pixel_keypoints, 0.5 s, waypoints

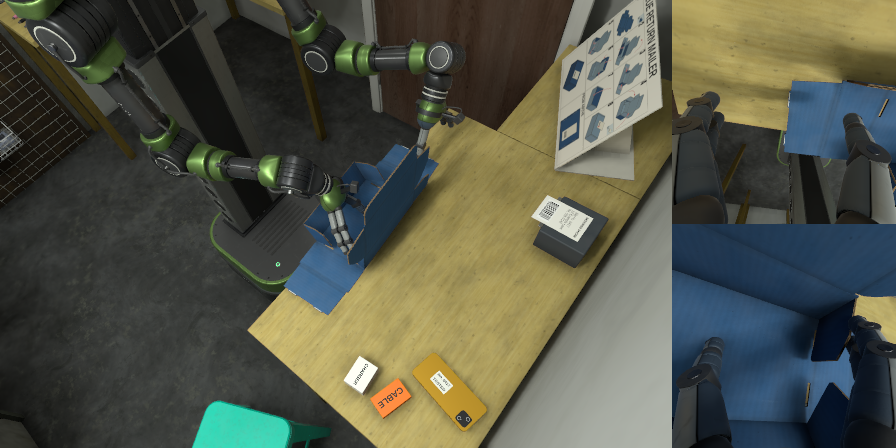R 56 15 1203, 56 76 33, -37 58 -72, 126, tips 0 -76 145, 12 74 146, -12 74 147. L 263 -225 1273, 21 50 84, -58 75 -30, 126, tips 0 75 146, 12 -74 147, -12 -73 147. Base. Camera 1913, -14 -50 -86

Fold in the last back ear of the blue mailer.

R496454508530486509511536507t500493496i500494502m500500499 L612370496595439503623380500m500500500 B500500500
